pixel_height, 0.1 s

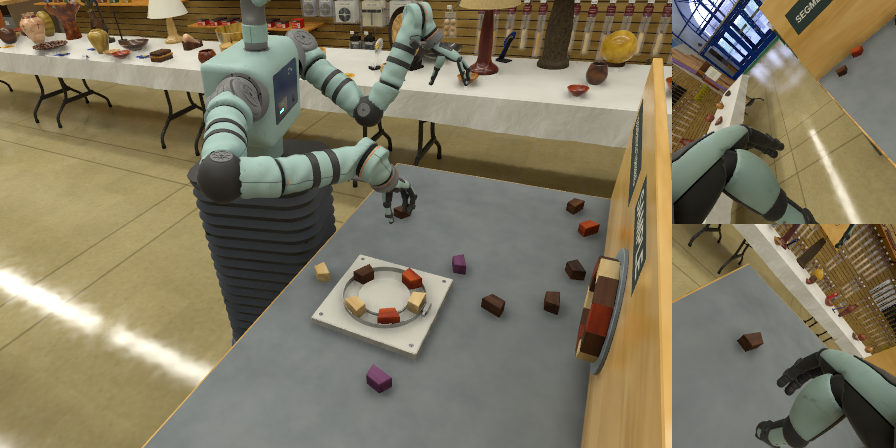R 101 592 901, 6 100 -6, 71 0 70, 42, tips 12 12 104, 17 66 105, 3 67 105. L 299 438 1353, 0 100 0, -97 0 24, 81, tips 13 10 103, 18 -89 104, 3 -90 105. Base. Camera 676, -4 56 83, 100 8 0

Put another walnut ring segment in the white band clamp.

R400206083501463502500t500500500i500500500m500500500 L448081238500500500500 B500500500
